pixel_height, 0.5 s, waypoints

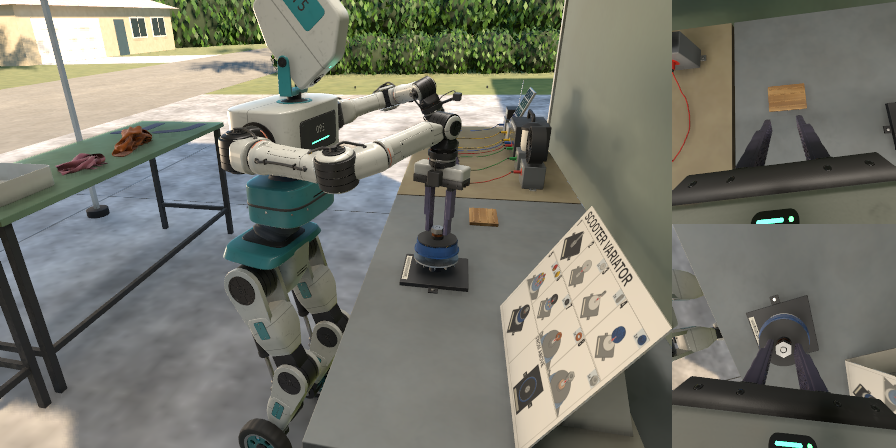R 243 490 1088, -1 100 0, 78 1 -62, 38. L 374 435 1479, 41 91 -8, -19 0 -98, 46. Base. Camera 625, -1 40 92, 100 3 0

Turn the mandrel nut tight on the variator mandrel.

R437226135501384499500 L454161190 B500500500
